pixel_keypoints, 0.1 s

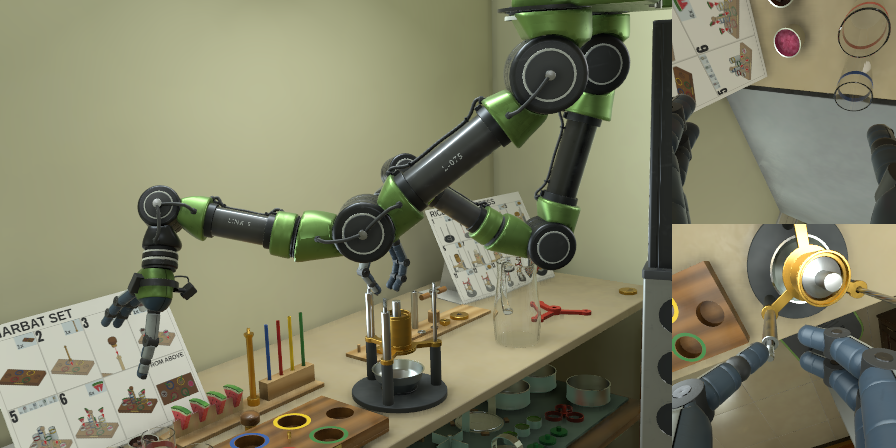R 101 126 1758, 12 97 23, 85 -22 49, 23, tips 0 -21 145, 12 19 147, -12 19 147. L -355 204 1449, -44 86 25, 52 48 -71, 126, tips 0 75 145, 12 -74 147, -12 -74 147. Base. Camera 744, -5 -98 -20

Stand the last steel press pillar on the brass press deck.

R546488541544571543562565538t500500500i500501500m500500500 L319588500308715500278641500 B500500500
